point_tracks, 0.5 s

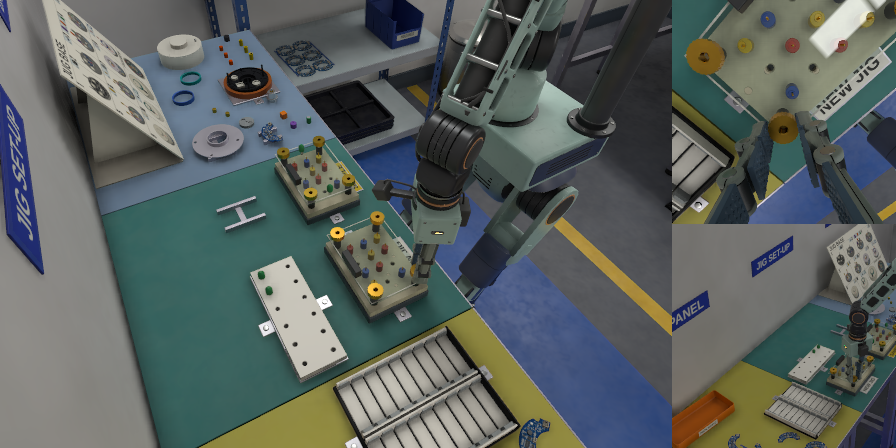R 148 74 811, 0 64 77, 4 -77 64, 25. Base. Camera 756, 0 -64 -77
0: (430.1, 220.9, 0.719)
1: (420.3, 275.7, 0.796)
2: (418.4, 254.4, 0.825)
base: (0.000, 0.000, 0.000)

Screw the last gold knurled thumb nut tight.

0: (429.5, 221.5, 0.717)
1: (413.4, 267.6, 0.806)
2: (423.0, 263.5, 0.812)
